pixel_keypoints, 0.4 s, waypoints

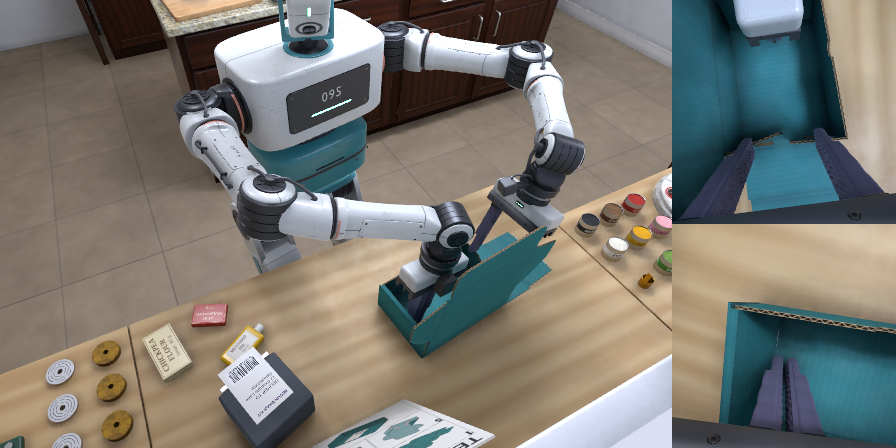R 160 187 911, -11 72 69, 84 -30 46, 5. L 316 74 920, -25 75 61, -53 -64 56, 72. Base. Camera 826, -1 -66 -75

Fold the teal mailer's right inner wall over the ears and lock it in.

R589586509563648500583634514 L678494513634534516668582514 B500500500
